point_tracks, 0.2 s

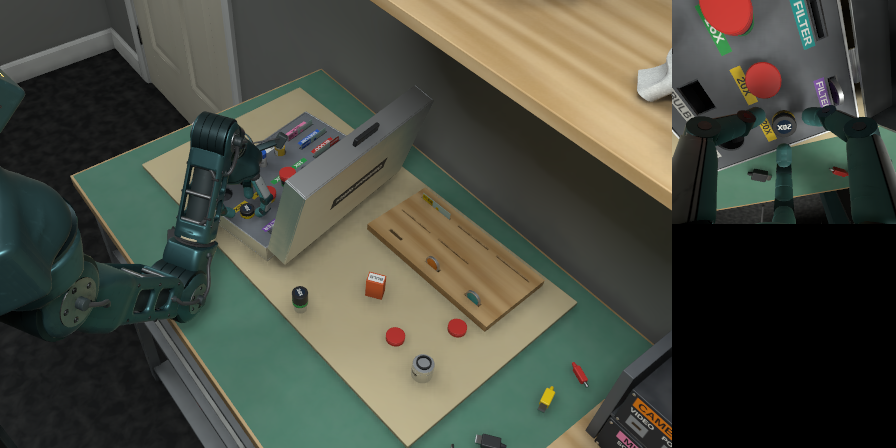R -172 -38 1327, 7 68 73, -6 74 -67, 46, tips 0 -31 153, 27 15 152, -27 16 153. Base. Camera 1900, 1 -67 -75
0: (233.6, 156.4, 1.239)
1: (247.4, 191.2, 1.349)
2: (242.5, 215.9, 1.305)
3: (0.000, -0.031, 0.153)
4: (0.027, 0.015, 0.152)
5: (-0.027, 0.016, 0.153)
base: (0.000, 0.000, 0.000)

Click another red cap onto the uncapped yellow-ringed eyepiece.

0: (236.1, 145.3, 1.216)
1: (251.2, 179.1, 1.328)
2: (246.5, 204.9, 1.286)
3: (0.000, -0.031, 0.152)
4: (0.027, 0.016, 0.152)
